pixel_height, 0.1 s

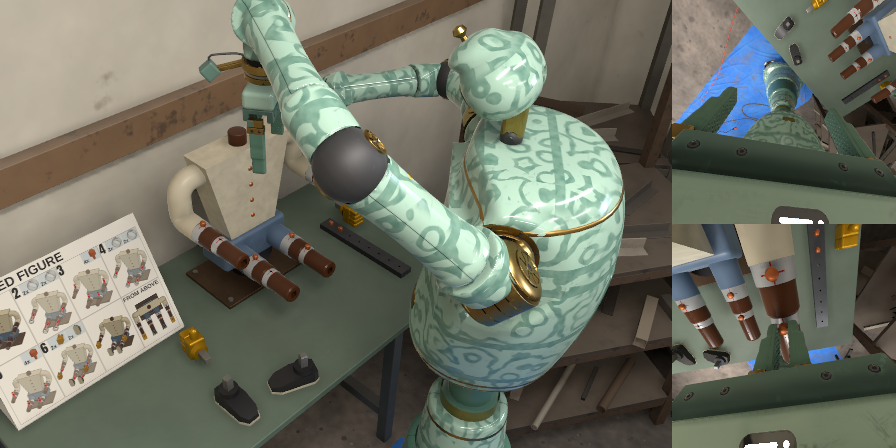R 16 965 1462, 0 100 0, 69 0 73, 12. L -94 612 991, 0 100 0, 17 0 99, 110. Base. Camera 1268, 1 61 79, 100 -2 0

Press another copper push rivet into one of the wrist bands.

R332169298500500500494 L268145656 B500500500
